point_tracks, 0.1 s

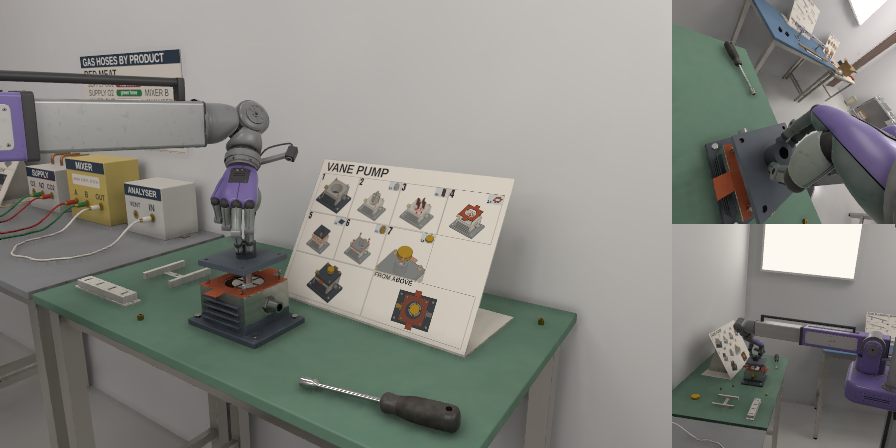R -157 34 933, -3 97 24, 0 24 -97, 27, tips 15 27 122, 23 68 123, 6 69 123, -7 29 64, -17 31 56. Base. Camera 1235, -1 -97 -25
0: (244.6, 174.2, 0.904)
1: (247.4, 238.6, 0.956)
2: (243.1, 246.0, 0.911)
3: (0.015, 0.027, 0.122)
4: (0.023, 0.068, 0.123)
5: (0.006, 0.069, 0.123)
6: (-0.007, 0.029, 0.064)
7: (-0.017, 0.031, 0.056)
base: (0.000, 0.000, 0.000)

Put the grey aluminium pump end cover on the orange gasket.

0: (244.8, 175.3, 0.905)
1: (246.7, 240.5, 0.950)
2: (243.4, 245.7, 0.920)
3: (0.017, 0.048, 0.115)
4: (0.022, 0.056, 0.120)
5: (0.006, 0.058, 0.119)
6: (-0.008, 0.029, 0.063)
7: (-0.017, 0.031, 0.058)
